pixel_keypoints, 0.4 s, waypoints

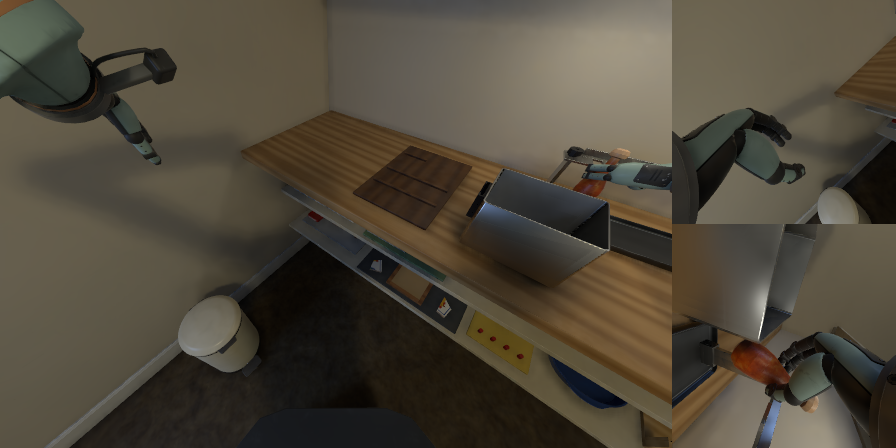R 588 -108 499, 30 -23 93, -92 -34 21, 22, tips 13 21 104, 20 58 105, 5 52 105. L -275 -111 325, -2 48 88, 68 65 -34, 36, tips 13 -15 104, 20 -64 105, 5 -64 105. Base. Head 0 38. Camera 1343, 0 -68 -73

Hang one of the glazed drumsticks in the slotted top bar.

R799448554758443546744438539t501518495i499491498m500492497 L223243500320402497303369502t501500500i500500500m500500500 B500500500
